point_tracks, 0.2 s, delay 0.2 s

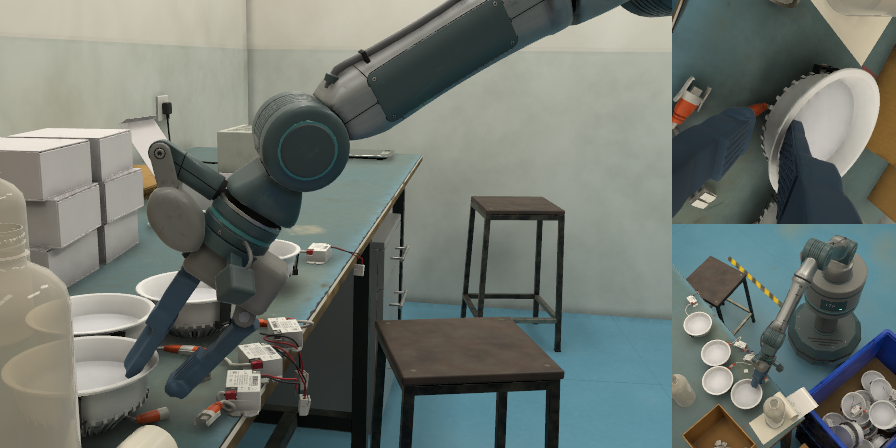R -173 128 681, -57 81 15, -82 -55 -15, 24. Camera 325, 1 -98 -21
0: (216.3, 258.5, 0.663)
1: (164.7, 377.1, 0.685)
2: (122.8, 351.4, 0.678)

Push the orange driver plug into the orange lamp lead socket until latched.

0: (216.6, 230.3, 0.658)
1: (164.8, 351.5, 0.679)
2: (122.6, 325.2, 0.673)
